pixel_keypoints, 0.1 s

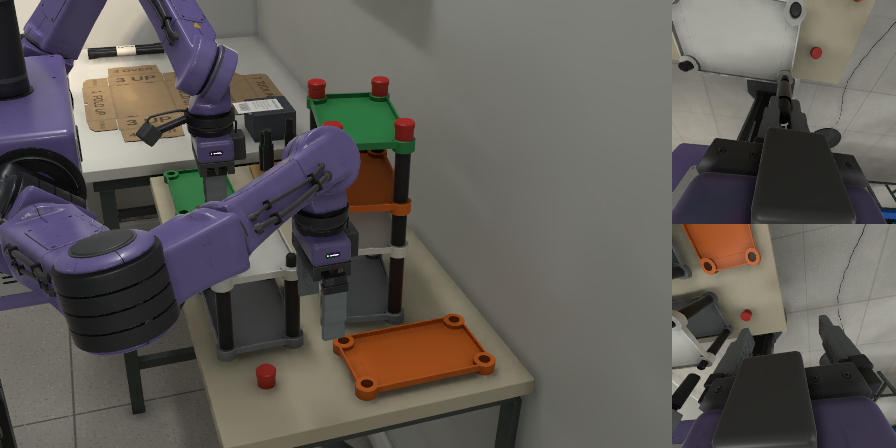R -21 109 1039, -1 87 49, 32 46 -83, 94. L -176 -25 1165, -1 87 49, 27 47 -84, 17. Base. Camera 821, 1 -87 -49

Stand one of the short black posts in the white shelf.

R484503500 L376373504382489510380480498 B500500500
